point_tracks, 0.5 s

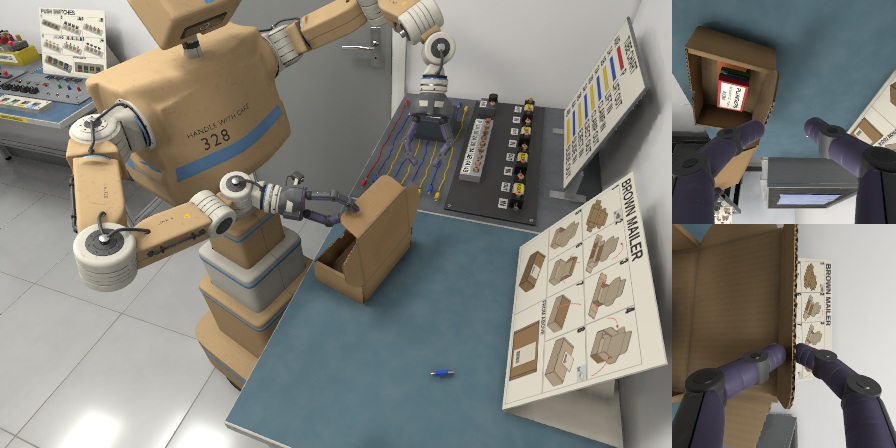R 30 -24 871, 98 17 3, 13 -60 -79, 3, tips 0 -7 144, 0 13 147. L 205 -147 966, -6 96 26, 97 12 -23, 31, tips 0 24 146, 0 -23 147. Base. Camera 1643, -8 -72 -69
0: (292.1, 201.4, 0.868)
1: (348.6, 214.8, 0.881)
2: (350.4, 207.8, 0.862)
3: (0.000, -0.007, 0.144)
4: (0.000, 0.013, 0.147)
10: (430.5, 104.9, 0.936)
11: (435.6, 160.1, 0.960)
12: (412.9, 158.1, 0.972)
13: (0.000, 0.024, 0.146)
14: (0.000, -0.023, 0.147)
base: (0.000, 0.000, 0.000)

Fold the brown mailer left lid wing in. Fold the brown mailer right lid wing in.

0: (279.1, 184.2, 0.828)
1: (332.2, 209.9, 0.871)
2: (340.7, 193.5, 0.834)
3: (0.000, -0.024, 0.146)
4: (0.000, 0.024, 0.146)
10: (430.3, 104.6, 0.936)
11: (435.5, 159.8, 0.961)
12: (412.8, 157.9, 0.973)
14: (0.000, -0.024, 0.147)
